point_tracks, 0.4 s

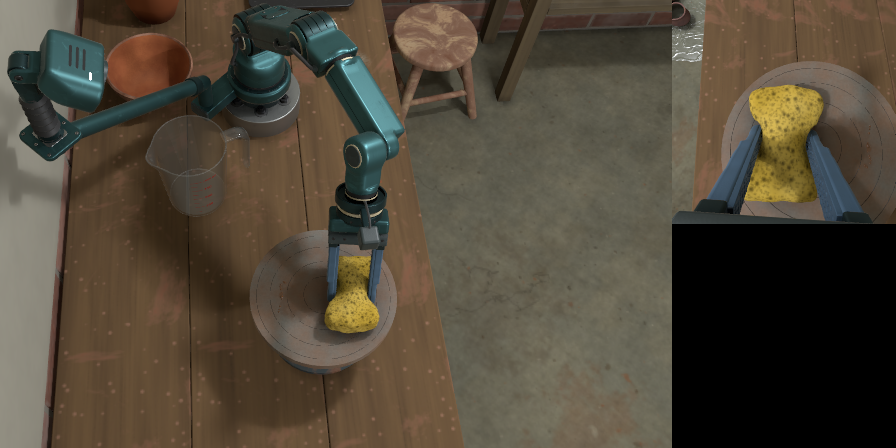R 23 101 1094, -7 84 54, -100 -5 -5, 46. Camera 1141, 6 -49 -87
0: (357.2, 223.5, 1.029)
1: (373.0, 293.1, 1.095)
2: (328.0, 291.2, 1.092)

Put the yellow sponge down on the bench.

0: (306.3, 221.5, 1.028)
1: (324.8, 290.8, 1.095)
2: (281.7, 289.2, 1.092)
